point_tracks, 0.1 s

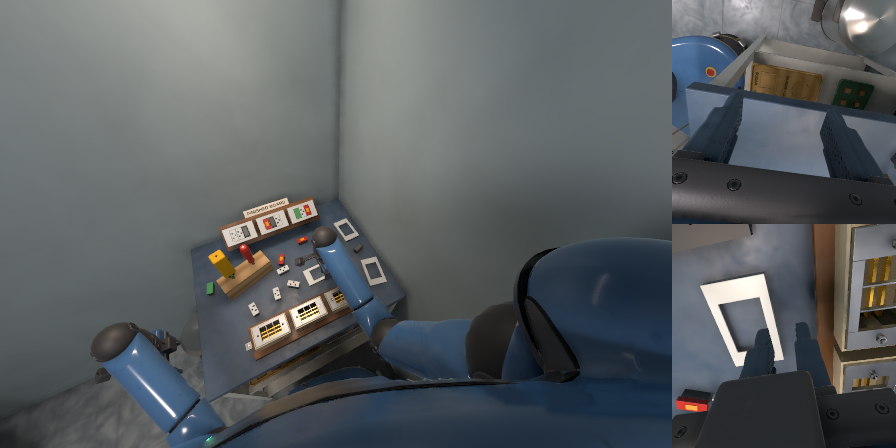R -36 185 846, 0 63 77, 48 68 -56, 23. L -472 393 656, 0 63 78, -44 -70 56, 72. Base. Camera 851, 0 -63 -78
0: (324.3, 255.5, 0.754)
1: (322.8, 267.6, 0.858)
2: (328.0, 276.7, 0.835)
10: (147.0, 349.4, 0.562)
11: (173.2, 341.4, 0.682)
12: (174.5, 374.1, 0.630)
base: (0.000, 0.000, 0.000)

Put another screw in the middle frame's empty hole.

0: (327.3, 244.6, 0.788)
1: (325.5, 257.3, 0.893)
2: (330.5, 265.8, 0.869)
10: (146.9, 349.6, 0.562)
11: (173.2, 341.5, 0.681)
12: (174.4, 374.3, 0.629)
